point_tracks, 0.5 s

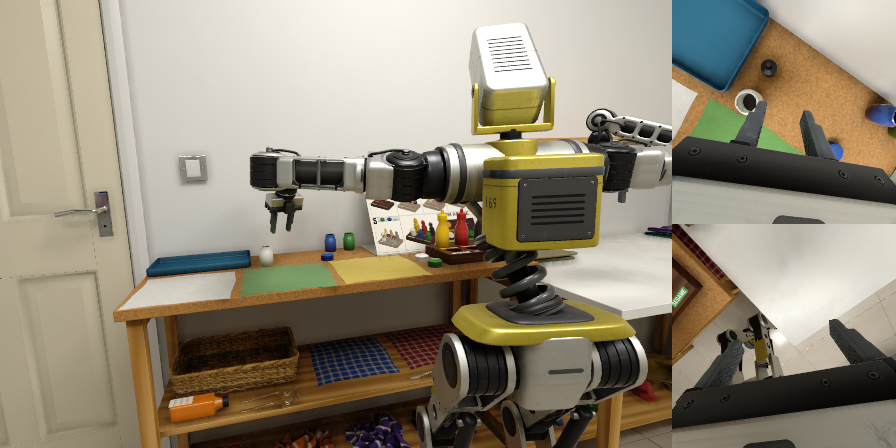R 720 -70 1019, 4 99 15, 98 0 -22, 110. L -182 14 1214, -19 86 47, 83 -11 54, 44. Base. Camera 301, -4 -99 -15
0: (598.6, 153.5, 1.001)
1: (569.4, 198.1, 1.033)
2: (622.6, 197.2, 1.004)
10: (284.3, 194.3, 1.158)
11: (288.6, 226.0, 1.231)
12: (270.8, 228.3, 1.196)
base: (0.000, 0.000, 0.000)

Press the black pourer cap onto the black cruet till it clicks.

0: (598.6, 153.6, 1.001)
1: (569.4, 198.1, 1.033)
2: (622.6, 197.2, 1.005)
10: (269.8, 210.7, 1.190)
11: (274.8, 240.6, 1.263)
12: (257.1, 243.2, 1.229)
